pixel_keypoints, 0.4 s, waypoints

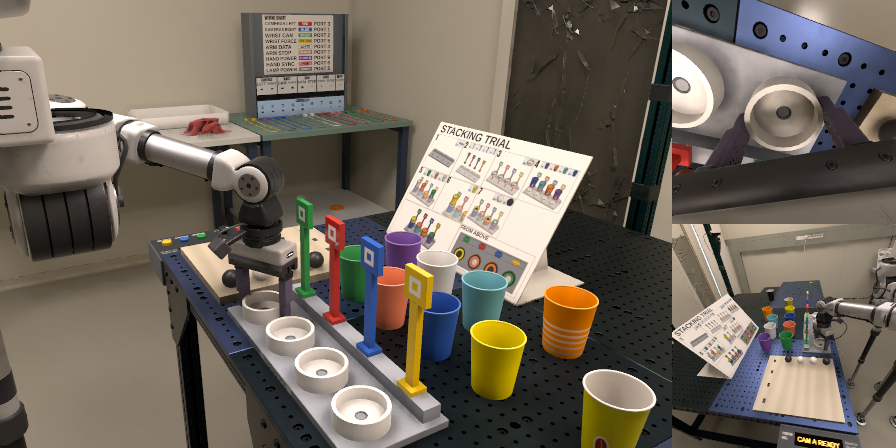R -123 139 952, 0 94 35, -86 -18 47, 75. Base. Camera 492, 1 -94 -35

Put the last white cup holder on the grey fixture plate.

R425523500454630497404608503 B500500500
